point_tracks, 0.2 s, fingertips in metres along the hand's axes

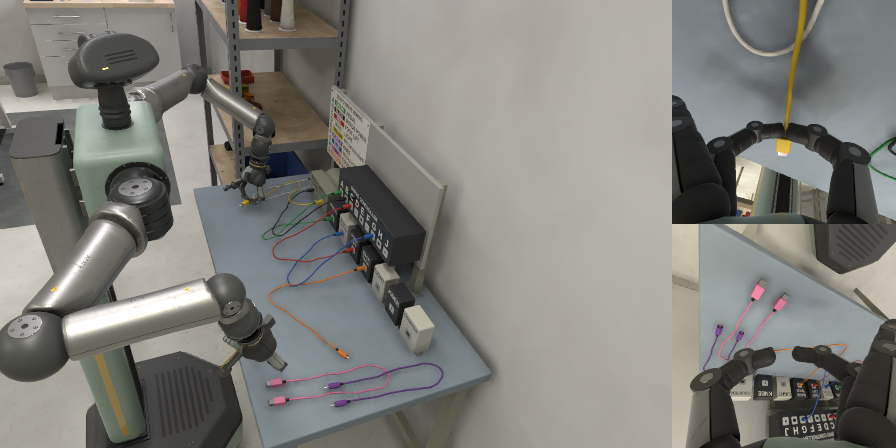R -159 302 1044, 9 55 83, -80 -46 39, 16, tips 0 -18 129, 23 101 131, 0 16 130, -23 102 129. L -334 -85 1762, -28 86 43, 81 45 -37, 0, tips 0 11 129, 23 -102 130, 0 -7 130, -23 -104 128. Base. Camera 1020, 8 -81 -59
0: (252.6, 337.7, 0.944)
1: (271.0, 360.5, 1.037)
2: (259.3, 351.5, 1.051)
3 thumb: (0.000, -0.018, 0.129)
4 index: (0.023, 0.101, 0.131)
5 middle: (0.000, 0.016, 0.130)
6 ring: (-0.023, 0.102, 0.129)
10: (254.3, 172.6, 1.710)
11: (249.9, 202.1, 1.758)
12: (246.0, 199.8, 1.765)
13 thumb: (0.000, 0.011, 0.129)
14 index: (0.023, -0.102, 0.130)
15 middle: (0.000, -0.007, 0.130)
16 ring: (-0.023, -0.104, 0.128)
base: (0.000, 0.000, 0.000)

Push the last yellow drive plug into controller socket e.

0: (252.6, 337.9, 0.944)
1: (271.0, 360.6, 1.037)
2: (259.3, 351.6, 1.051)
4 index: (0.023, 0.103, 0.128)
6 ring: (-0.023, 0.103, 0.129)
10: (254.8, 165.7, 1.683)
11: (250.8, 196.1, 1.730)
12: (246.5, 194.0, 1.736)
13 thumb: (0.000, 0.005, 0.125)
14 index: (0.023, -0.103, 0.129)
15 middle: (0.000, 0.004, 0.124)
